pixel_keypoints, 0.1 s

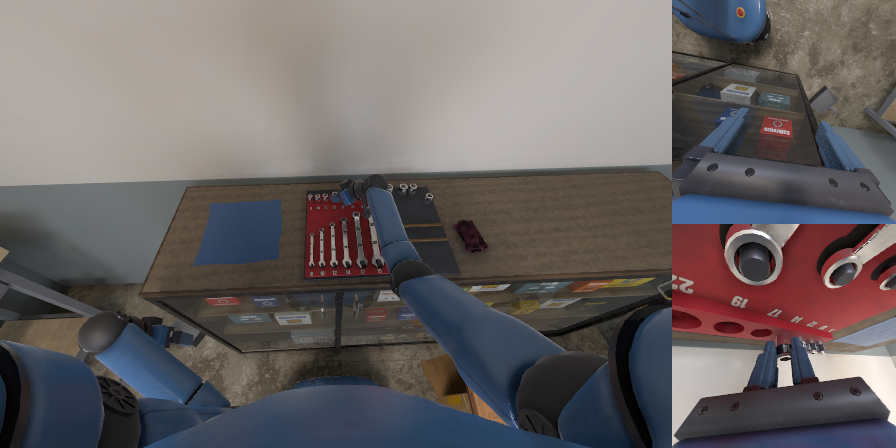R 2 -105 943, -53 5 84, -66 60 -45, 22. L -460 324 682, -1 50 86, -100 3 -3, 94. Base. Camera 1743, 0 -60 -80

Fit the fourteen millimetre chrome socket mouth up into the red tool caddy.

R516447498501455496497460506 L305666500 B500500500
